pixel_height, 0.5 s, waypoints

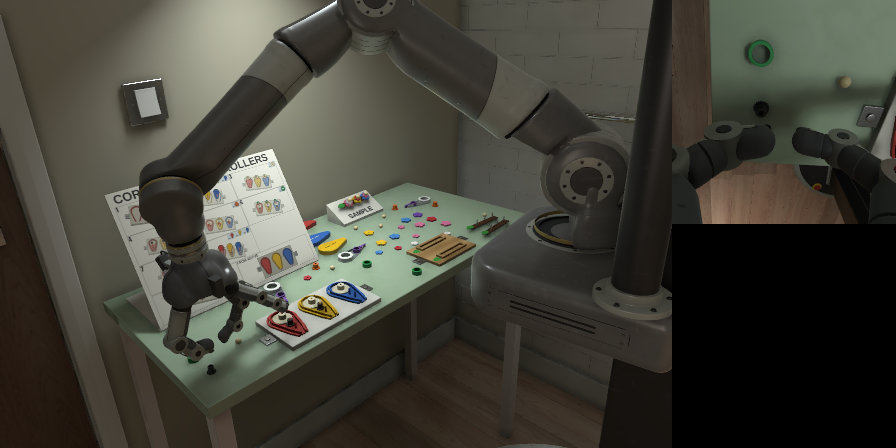R -237 521 743, 7 100 7, 68 -9 73, 12, tips 0 -19 158, 30 125 157, 0 16 160, -30 124 157. Base. Camera 569, -3 39 92, 100 7 0

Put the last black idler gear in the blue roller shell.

R209357029500496501501t500500500i500499500m500499500r500500500 B500500500
